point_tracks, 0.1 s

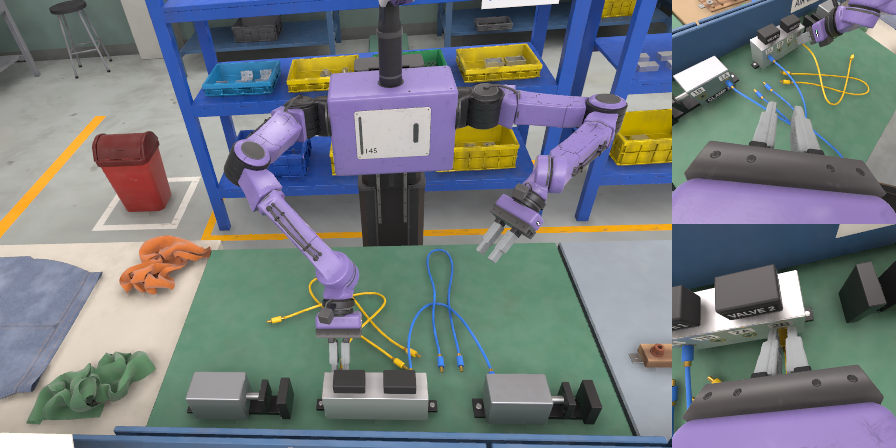R 9 313 1049, 3 100 -1, -99 3 11, 12. L 332 61 1065, -59 80 10, -57 -49 66, 23. Base. Camera 972, -9 -76 -64
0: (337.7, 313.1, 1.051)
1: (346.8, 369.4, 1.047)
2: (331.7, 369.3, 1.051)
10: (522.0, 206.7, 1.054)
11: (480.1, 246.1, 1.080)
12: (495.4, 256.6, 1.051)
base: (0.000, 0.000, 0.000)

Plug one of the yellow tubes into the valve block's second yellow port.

0: (337.6, 312.6, 1.052)
1: (349.2, 368.8, 1.048)
2: (329.0, 368.7, 1.053)
10: (521.8, 206.2, 1.054)
11: (479.9, 245.7, 1.080)
12: (495.2, 256.1, 1.051)
base: (0.000, 0.000, -0.001)
